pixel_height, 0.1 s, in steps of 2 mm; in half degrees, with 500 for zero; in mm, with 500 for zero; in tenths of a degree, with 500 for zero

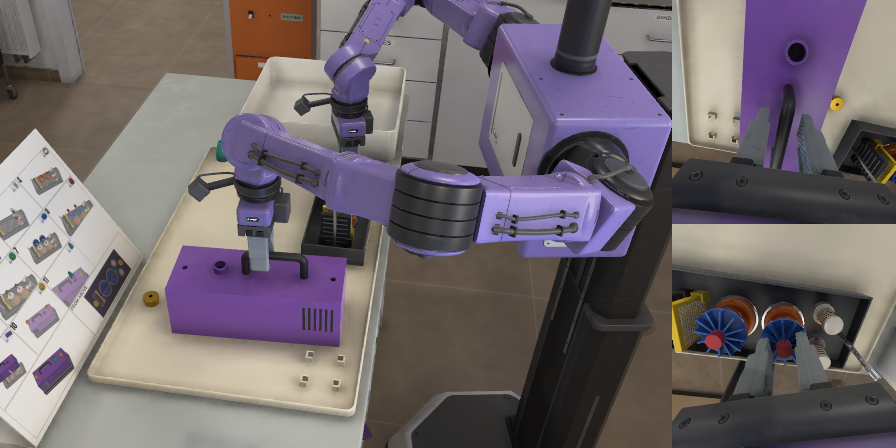R 39 775 1176, 0 100 0, -18 0 98, 28. L -100 735 856, 1 100 0, 10 0 100, 33. Base. Camera 1742, 1 62 79, 100 -2 0

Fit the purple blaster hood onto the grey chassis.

R346162487500500500500 L261254503500500501467
